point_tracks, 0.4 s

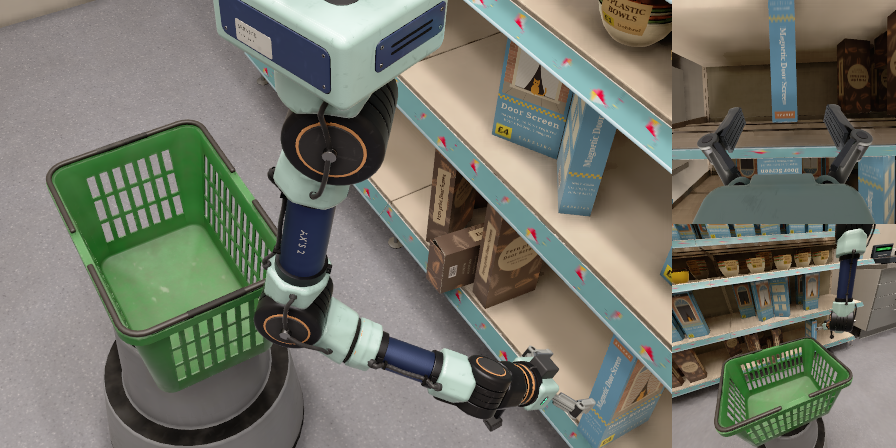R 383 258 1436, 73 8 68, -48 -64 60, 96. Base. Camera 1525, -1 -68 -73
0: (524.9, 382.5, 1.355)
1: (590.6, 406.1, 1.401)
2: (545.3, 353.7, 1.471)
base: (0.000, 0.000, 0.000)

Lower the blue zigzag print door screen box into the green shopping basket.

0: (549.9, 380.8, 1.399)
1: (612.2, 403.6, 1.447)
2: (566.9, 352.9, 1.516)
